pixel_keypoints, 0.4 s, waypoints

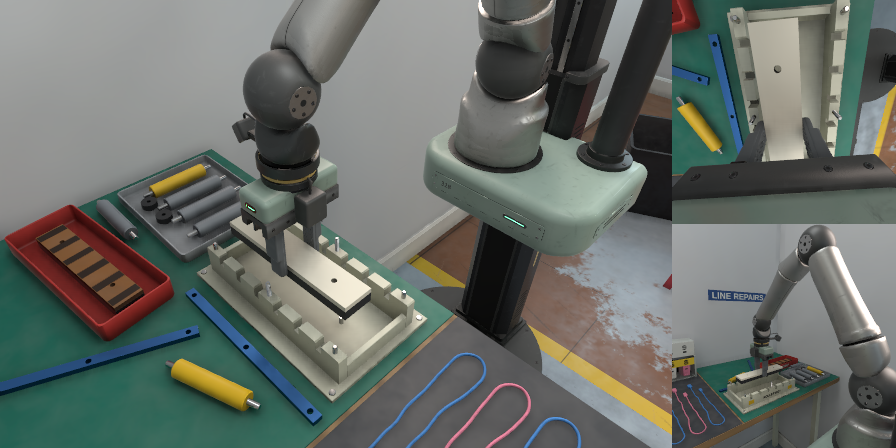R -51 39 650, 1 77 64, 71 -45 54, 44. Base. Camera 539, -1 -77 -64

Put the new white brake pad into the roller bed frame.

R464470567453589567483560555 B500500500
